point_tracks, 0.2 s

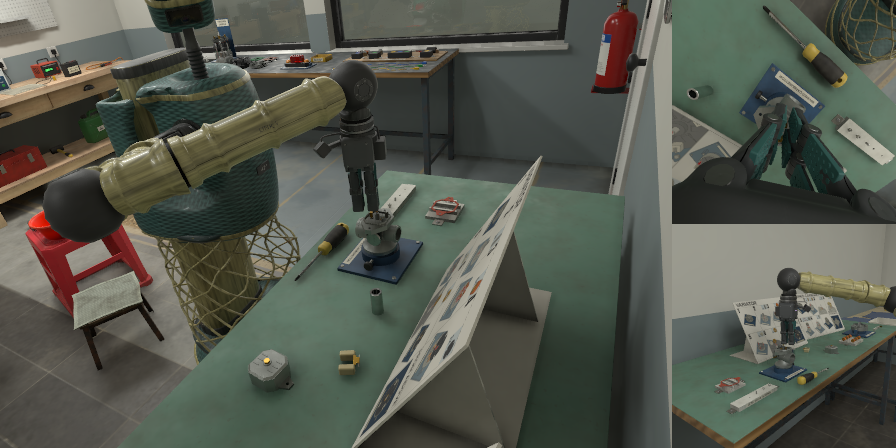R 60 -46 907, 13 85 51, 16 -53 84, 7. Camera 574, -13 -85 -51
0: (358.4, 144.3, 0.846)
1: (364.0, 203.4, 0.895)
2: (365.3, 197.1, 0.918)

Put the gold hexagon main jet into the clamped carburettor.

0: (359.3, 147.7, 0.848)
1: (364.8, 206.1, 0.900)
2: (366.0, 200.2, 0.920)
